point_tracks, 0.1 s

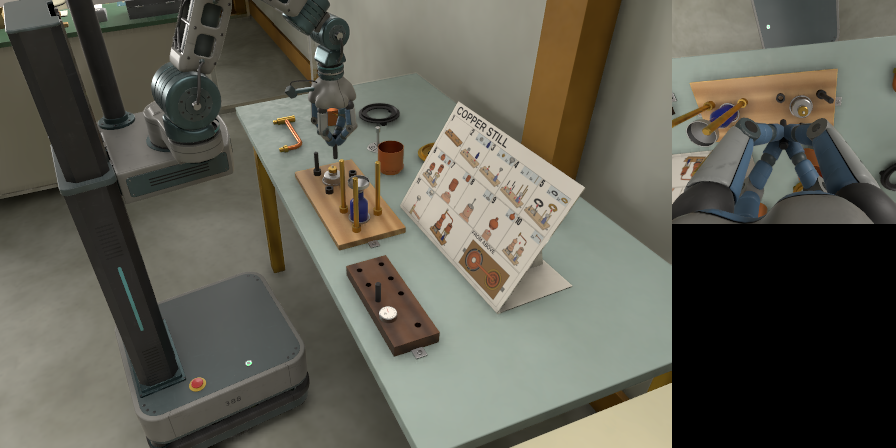R -5 -212 1357, 4 80 60, 50 -54 68, 4, tips 0 -11 157, 10 0 157, 0 12 157, -13 0 156. Base. Camera 1534, -4 -80 -60
0: (330.9, 90.9, 1.286)
1: (330.6, 139.1, 1.349)
2: (335.5, 134.8, 1.366)
3: (0.000, -0.011, 0.157)
4: (0.010, 0.000, 0.157)
5: (0.000, 0.012, 0.157)
6: (-0.013, 0.000, 0.156)
base: (0.000, 0.000, 0.000)

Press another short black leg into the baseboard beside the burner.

0: (343.2, 89.1, 1.325)
1: (343.0, 135.6, 1.390)
2: (346.8, 132.2, 1.404)
3: (0.000, 0.015, 0.139)
4: (-0.027, 0.000, 0.126)
5: (0.000, -0.026, 0.126)
6: (0.023, 0.000, 0.127)
